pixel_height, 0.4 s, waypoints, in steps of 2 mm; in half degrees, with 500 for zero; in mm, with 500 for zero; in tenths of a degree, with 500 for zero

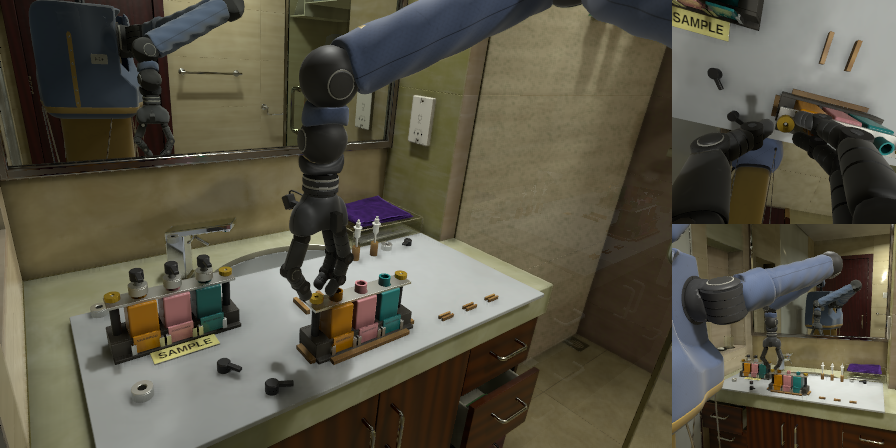R -13 392 686, 0 100 0, 71 0 71, 25, tips 0 -25 176, 15 22 178, -15 23 178. Base. Camera 1348, 2 37 93, 100 -6 0

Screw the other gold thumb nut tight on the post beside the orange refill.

R316285478500418500500t500500500i500500500m500500499 B500500500
